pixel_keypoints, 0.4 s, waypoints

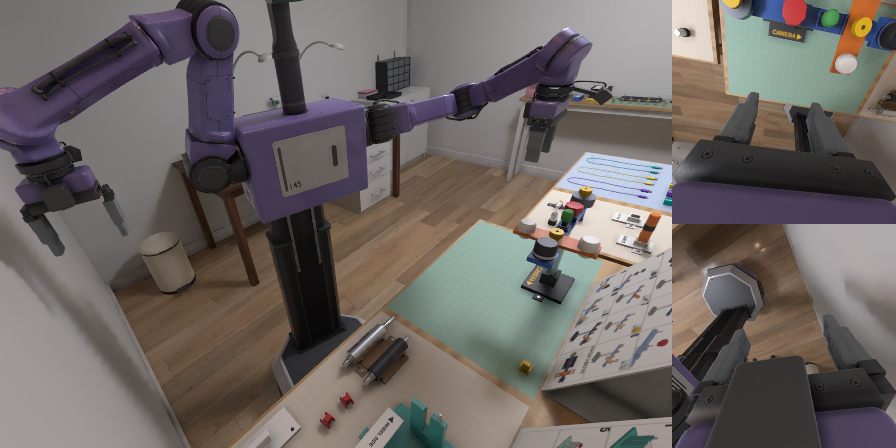R -448 24 578, 10 84 53, -87 33 -36, 94. L 487 -174 760, 11 83 55, -72 45 -53, 60. Base. Camera 682, -10 -84 -53

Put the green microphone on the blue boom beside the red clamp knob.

R219428499 L712311504691397505705381505
